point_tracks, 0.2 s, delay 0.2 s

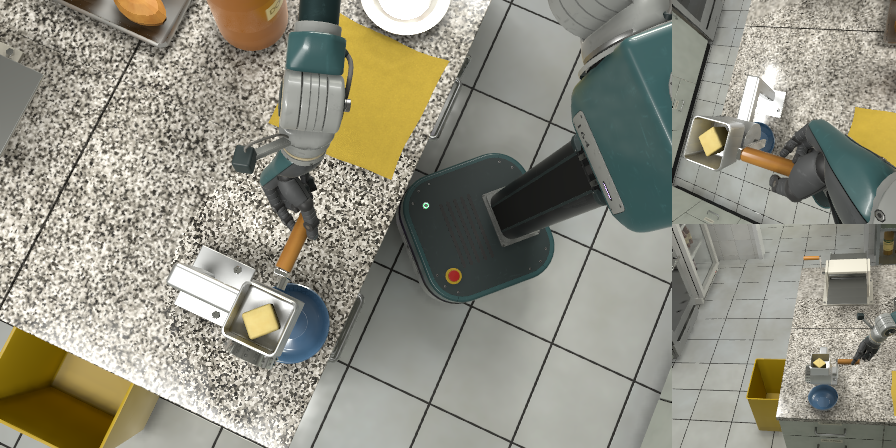R -51 4 892, 29 83 48, -65 -20 74, 17, tips 15 23 125, 15 67 126, 6 44 74, -10 40 66, -22 40 59. Camera 2055, 0 -13 -99
0: (271.4, 152.3, 0.834)
1: (307.5, 228.8, 0.878)
2: (291.8, 223.4, 0.906)
3: (0.015, 0.023, 0.125)
4: (0.015, 0.067, 0.126)
5: (0.006, 0.044, 0.074)
6: (-0.010, 0.040, 0.066)
7: (-0.022, 0.040, 0.059)

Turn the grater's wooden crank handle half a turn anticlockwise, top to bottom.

0: (282.9, 157.6, 0.836)
1: (313.6, 232.3, 0.887)
2: (304.9, 229.3, 0.902)
3: (0.015, 0.031, 0.125)
4: (0.016, 0.060, 0.126)
7: (-0.022, 0.039, 0.059)
